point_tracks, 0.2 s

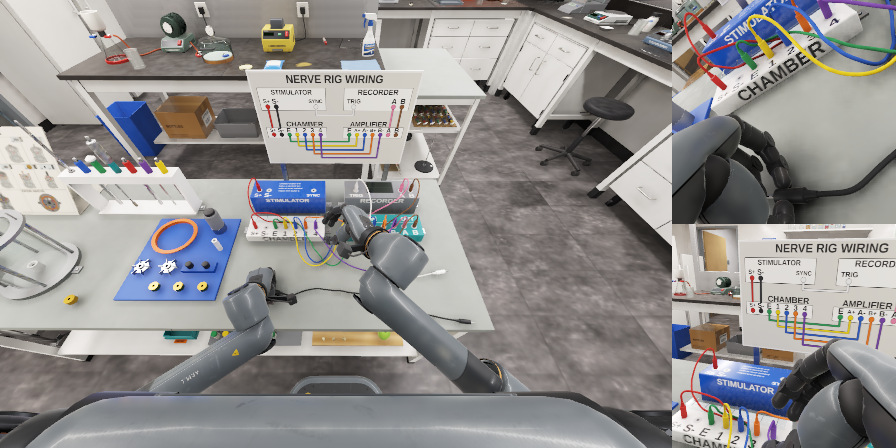R -17 14 564, -61 29 74, 6 -91 40, 28, tips 17 25 123, 26 69 124, 6 68 125, -13 41 67. L -190 199 686, 1 62 79, 25 76 -60, 1, tips 17 -33 107, 25 -57 108, 6 -44 73, -13 -40 65. Base. Head 0 52. Camera 661, 0 -62 -79
0: (362.2, 213.2, 0.475)
1: (327.1, 238.1, 0.555)
2: (328.5, 220.0, 0.574)
3: (0.017, 0.025, 0.123)
4: (0.026, 0.069, 0.124)
5: (0.006, 0.068, 0.125)
6: (-0.013, 0.041, 0.067)
10: (259.9, 272.1, 0.592)
11: (271.1, 293.9, 0.680)
12: (270.5, 287.2, 0.692)
13: (0.017, -0.033, 0.107)
14: (0.025, -0.057, 0.108)
15: (0.006, -0.044, 0.073)
16: (-0.013, -0.040, 0.065)
base: (0.000, 0.000, 0.000)
head: (0.000, 0.907)

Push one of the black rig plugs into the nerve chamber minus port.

0: (362.2, 213.1, 0.476)
1: (327.2, 238.0, 0.555)
2: (328.6, 219.9, 0.574)
3: (0.016, 0.025, 0.123)
4: (0.026, 0.069, 0.125)
5: (0.006, 0.068, 0.124)
10: (260.0, 272.3, 0.593)
11: (271.1, 293.8, 0.681)
12: (270.5, 287.4, 0.693)
13: (0.018, -0.036, 0.105)
14: (0.025, -0.052, 0.106)
15: (0.006, -0.044, 0.070)
16: (-0.013, -0.040, 0.062)
